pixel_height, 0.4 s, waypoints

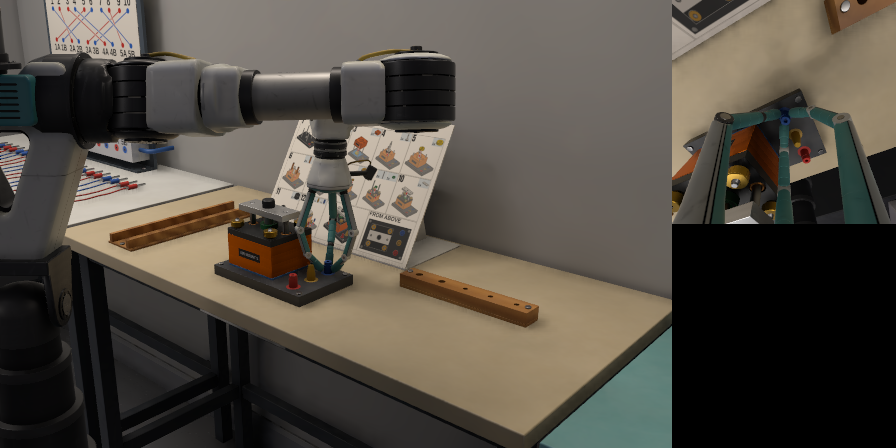R -19 496 1291, -3 100 -6, -14 -6 -99, 15, tips 0 -12 198, 13 8 199, -12 7 199. Base. Camera 532, 0 31 95, 100 1 0

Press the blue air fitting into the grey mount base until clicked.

R327257049500500500510t500493501i503502500m496502500 B500500500
